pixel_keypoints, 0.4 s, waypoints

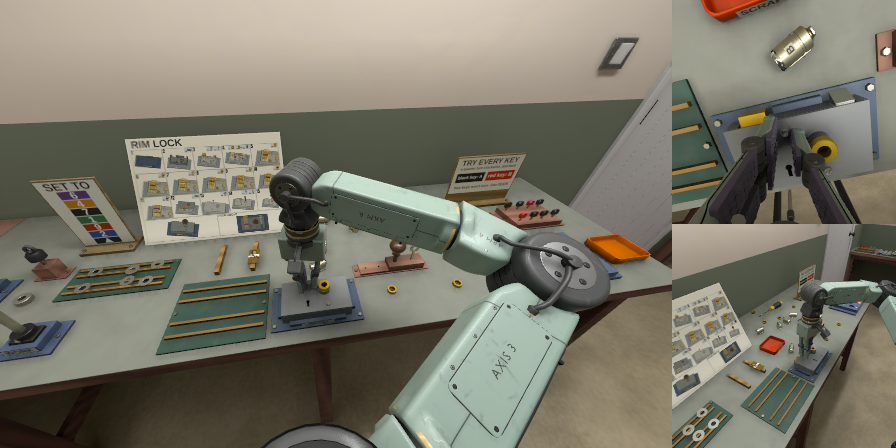R -63 129 543, 0 79 62, 100 5 -7, 14. Base. Camera 490, 0 -79 -61

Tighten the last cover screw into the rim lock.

R469525500467587489479581510 B500500500
